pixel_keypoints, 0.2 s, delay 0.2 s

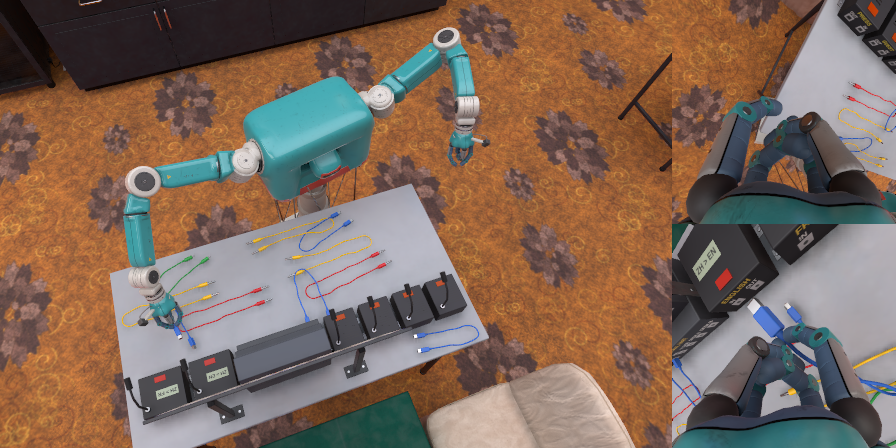R -535 333 1531, 24 80 55, -40 -43 81, 0, tips 0 16 97, 8 0 122, 0 -16 75, -6 0 121. L 443 -221 1667, 4 79 61, 10 61 -79, 0, tips 0 -15 97, 12 0 123, 0 16 76, -12 0 123. Base. Camera 1659, 1 -47 -88

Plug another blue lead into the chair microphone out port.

R331578445344625443344620444t500508488i486500492m500498505r513500491 L625362500t500492488i500500500m500502504r500500500
